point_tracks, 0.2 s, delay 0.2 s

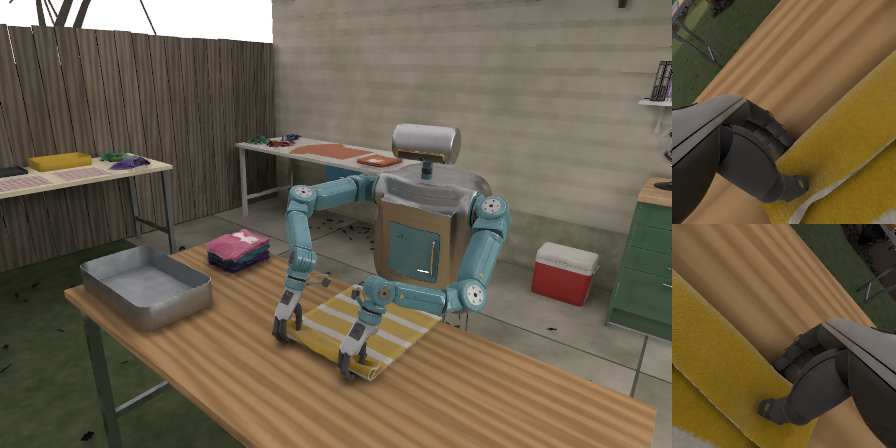R -133 326 1305, 9 87 48, -60 43 -67, 40, tips 15 19 125, 21 74 125, 4 74 125. L 50 382 1161, 10 88 47, 66 -41 63, 39, tips 15 -19 124, 21 -74 125, 4 -74 125. Base. Camera 1576, 2 -94 -34
0: (284.8, 300.1, 1.247)
1: (297.3, 325.6, 1.325)
2: (284.0, 337.6, 1.285)
3: (0.015, 0.019, 0.125)
4: (0.021, 0.074, 0.125)
5: (0.004, 0.074, 0.125)
10: (350.1, 331.8, 1.104)
11: (360.8, 359.0, 1.179)
12: (346.7, 372.9, 1.142)
13: (0.015, -0.019, 0.124)
14: (0.021, -0.074, 0.125)
15: (0.004, -0.074, 0.125)
base: (0.000, 0.000, 0.000)

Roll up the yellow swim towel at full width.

0: (284.8, 300.3, 1.248)
1: (296.9, 326.2, 1.324)
2: (285.6, 336.6, 1.290)
3: (0.016, 0.028, 0.124)
4: (0.021, 0.070, 0.125)
5: (0.004, 0.071, 0.125)
10: (349.9, 332.2, 1.104)
11: (360.7, 359.3, 1.179)
12: (348.4, 371.9, 1.146)
13: (0.015, -0.026, 0.123)
14: (0.021, -0.070, 0.124)
15: (0.004, -0.071, 0.124)
